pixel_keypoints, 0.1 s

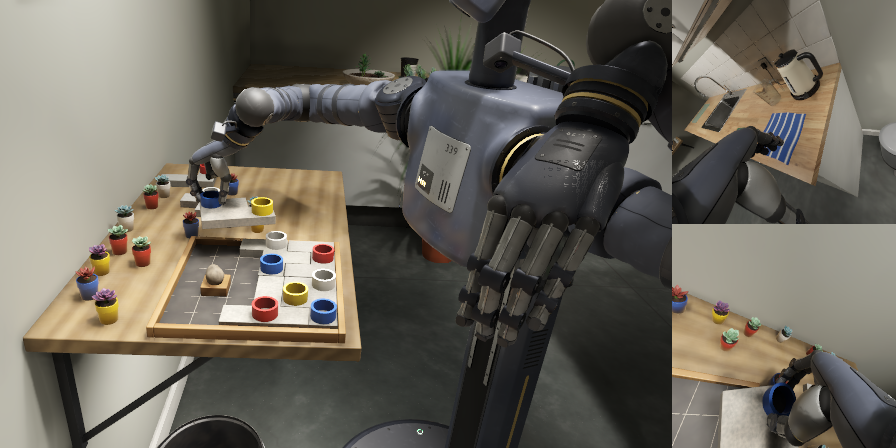R -263 -58 1085, -3 91 42, -93 -17 31, 35, tips 16 21 124, 24 71 125, 6 72 125, -10 42 56, -22 42 51. L 142 51 423, -6 90 43, 68 -28 68, 96, tips 15 12 123, 21 -106 124, 4 -106 125, -13 -107 122, -28 -104 102. Camera 1410, 6 -90 -43

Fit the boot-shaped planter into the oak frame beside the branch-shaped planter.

R368380490379467490365461491t504539485i497481494m499481493r500500500l500500500 L706381500
